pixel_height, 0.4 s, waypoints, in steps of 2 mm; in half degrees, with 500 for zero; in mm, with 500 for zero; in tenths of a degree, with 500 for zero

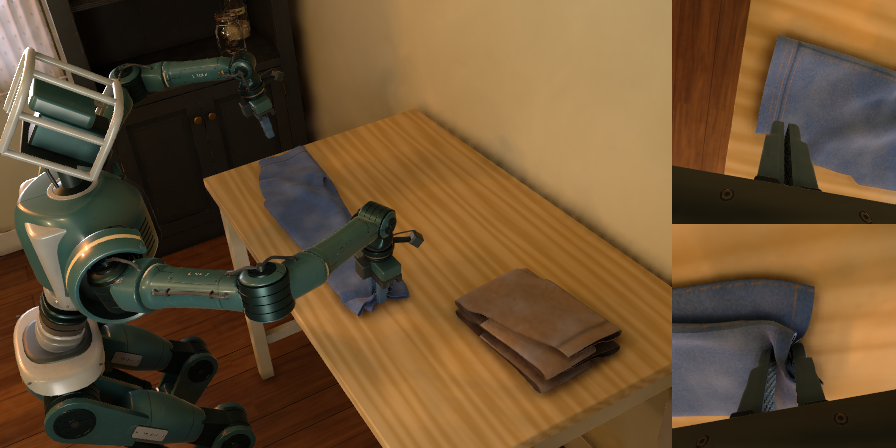R -14 1018 1154, -5 99 9, 49 11 -86, 18. L -278 919 1736, 16 98 8, 43 0 -90, 3. Base. Camera 1834, -6 58 81, 99 10 0

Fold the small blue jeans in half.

R375292407500499501489 L268131458500500500503 B500500500
